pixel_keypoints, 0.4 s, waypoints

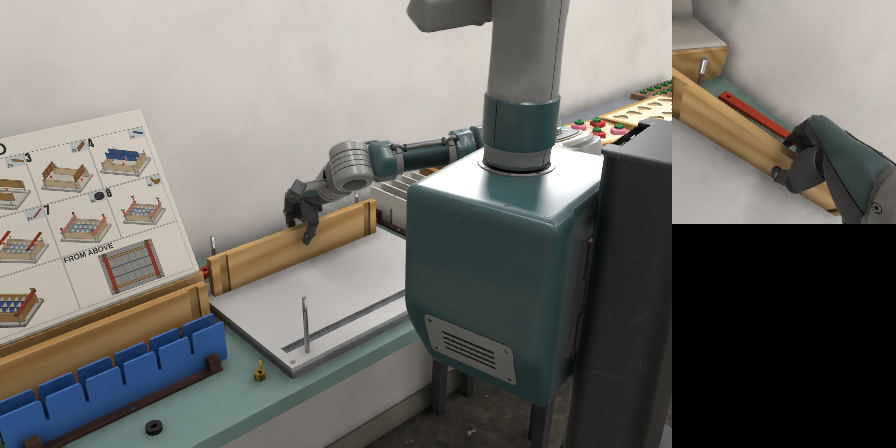R -70 19 1347, -9 84 54, -64 -46 61, 14, tips 15 28 124, 15 70 125, 6 44 67, -10 41 60, -22 40 54. Base. Camera 660, -3 -90 -43

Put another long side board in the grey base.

R468427497468511499459501496t500499500i500496500m500499507r500499504l500500503 B500500500
